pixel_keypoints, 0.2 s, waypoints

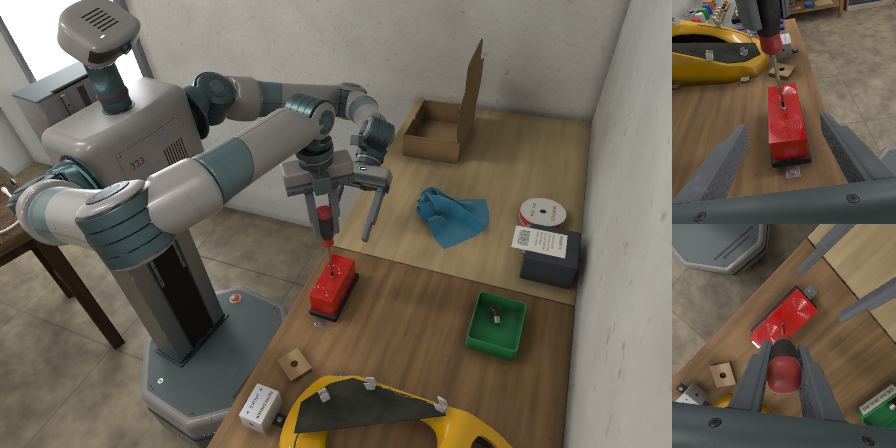R -21 8 963, 10 73 67, 97 -23 11, 29. L 24 17 1089, -30 93 -22, -91 -21 35, 85. Base. Camera 875, -9 -73 -67

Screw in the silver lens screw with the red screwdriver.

R482440504481506511498508496 L524440500 B500500500
